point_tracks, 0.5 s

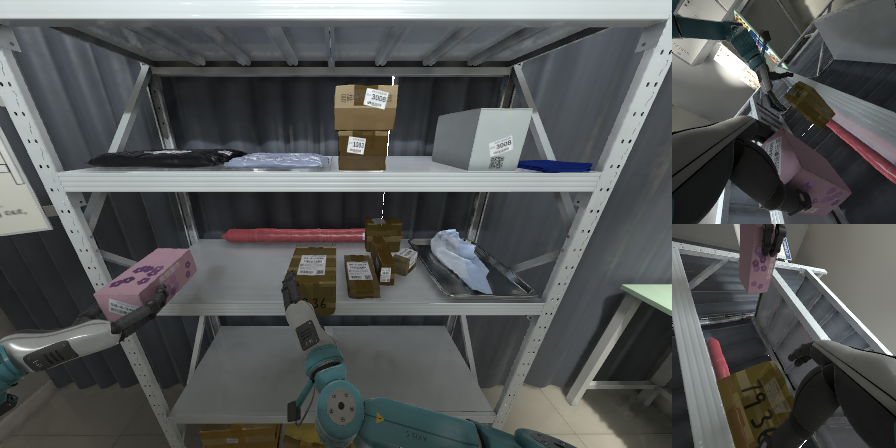R -69 180 511, -4 -7 100, -50 -86 -8, 96, tips 15 -24 116, 21 117 117, 4 118 118. L -364 130 410, 1 -45 89, -100 0 1, 69, tips 16 -6 125, 21 -89 126, 4 -90 125. Base. Head 0 22. Camera 424, 0 -93 -37
0: (298.1, 330.6, 0.391)
1: (317.4, 322.9, 0.516)
2: (291.6, 280.3, 0.506)
3: (0.015, -0.024, 0.116)
4: (0.021, 0.117, 0.117)
5: (0.004, 0.118, 0.118)
10: (64.8, 359.7, 0.303)
11: (111.9, 294.2, 0.410)
12: (160.1, 294.4, 0.409)
13: (0.016, -0.006, 0.125)
14: (0.021, -0.089, 0.126)
15: (0.004, -0.090, 0.125)
base: (0.000, 0.000, 0.000)
head: (0.002, 0.379)

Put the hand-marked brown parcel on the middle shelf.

0: (303.1, 346.4, 0.411)
1: (309.9, 322.2, 0.544)
2: (305.0, 281.5, 0.504)
3: (0.015, -0.025, 0.115)
4: (0.021, 0.119, 0.116)
5: (0.004, 0.119, 0.117)
10: (64.9, 359.4, 0.302)
11: (116.0, 293.9, 0.410)
12: (156.1, 294.1, 0.409)
13: (0.017, -0.036, 0.122)
14: (0.021, -0.069, 0.125)
15: (0.004, -0.081, 0.124)
